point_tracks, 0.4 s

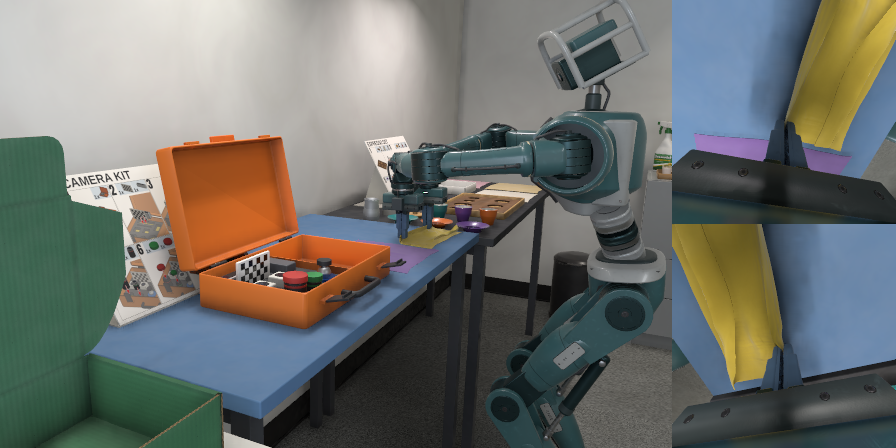R 290 2 1863, 1 98 21, -87 -10 49, 2. L 196 30 1723, 2 98 19, 86 8 -50, 2. Base. Camera 417, 1 -98 -21
0: (427.4, 186.2, 1.837)
1: (429.7, 224.0, 1.857)
2: (423.1, 223.3, 1.868)
10: (401.9, 192.7, 1.699)
11: (405.2, 233.5, 1.717)
12: (398.2, 232.8, 1.728)
base: (0.000, 0.000, 0.000)

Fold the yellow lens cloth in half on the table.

0: (433.2, 170.6, 1.819)
1: (435.1, 209.1, 1.839)
2: (428.0, 208.3, 1.850)
10: (409.3, 176.1, 1.678)
11: (412.0, 217.7, 1.697)
12: (404.4, 216.9, 1.708)
